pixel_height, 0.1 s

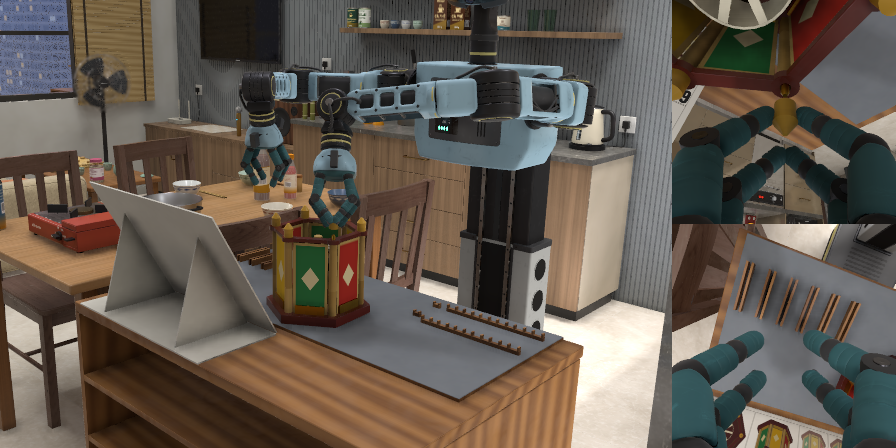R -157 352 1759, 7 99 16, 92 0 -40, 29, tips 18 -23 131, 19 22 131, -19 23 131, -19 -23 131. L 0 358 1400, -2 91 -42, 100 0 -5, 13, tips 19 15 131, 19 -14 131, -19 -4 131, -19 7 130. Base. Camera 590, 0 25 97, 100 -2 0

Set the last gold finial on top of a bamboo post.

R267177238500500500501t500500500i500499500m500500500r500500500 L332217232500501500487t500493498i500513495m500513494r500489495 B500500500
